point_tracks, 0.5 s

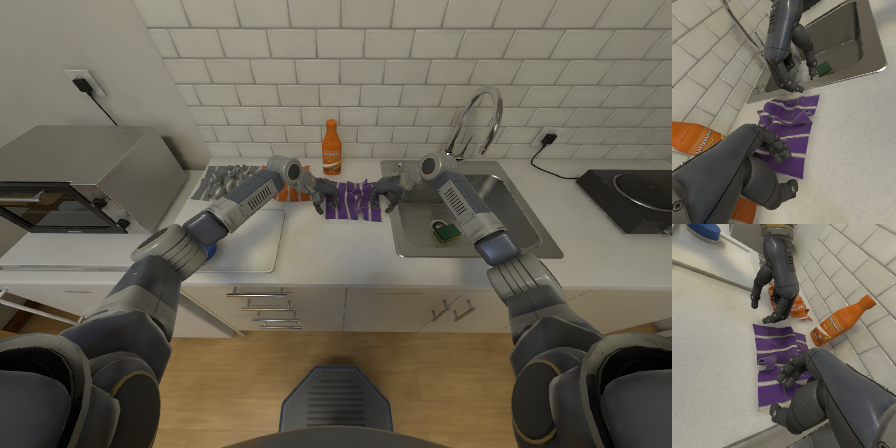R 153 -58 751, 0 62 78, -78 -49 39, 31, tips 15 24 124, 24 70 125, 6 70 125, -10 40 66, -22 39 60. L -32 -54 763, 0 62 78, -78 48 -39, 30, tips 15 -24 124, 23 -69 126, 6 -70 126, -10 -40 66, -21 -39 60. Base. Head 0 52. Camera 1540, 0 -62 -79
0: (387.1, 177.9, 0.657)
1: (387.1, 209.3, 0.741)
2: (374.1, 202.4, 0.761)
3: (0.015, 0.024, 0.124)
4: (0.024, 0.070, 0.125)
5: (0.006, 0.070, 0.125)
6: (-0.010, 0.040, 0.066)
7: (-0.022, 0.039, 0.060)
10: (324.3, 179.9, 0.669)
11: (319.6, 210.5, 0.754)
12: (331.4, 203.8, 0.773)
13: (0.015, -0.024, 0.124)
14: (0.023, -0.069, 0.126)
15: (0.006, -0.070, 0.126)
16: (-0.010, -0.040, 0.066)
17: (-0.021, -0.039, 0.060)
base: (0.000, 0.000, 0.000)
head: (-0.001, 0.900)

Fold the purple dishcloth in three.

0: (381.7, 187.1, 0.694)
1: (382.5, 215.9, 0.779)
2: (370.2, 209.1, 0.799)
3: (0.015, 0.023, 0.124)
4: (0.024, 0.069, 0.125)
5: (0.006, 0.069, 0.125)
6: (-0.010, 0.041, 0.066)
7: (-0.021, 0.039, 0.059)
10: (329.8, 184.4, 0.703)
11: (324.7, 213.2, 0.787)
12: (336.0, 206.6, 0.807)
13: (0.015, -0.024, 0.125)
14: (0.023, -0.070, 0.126)
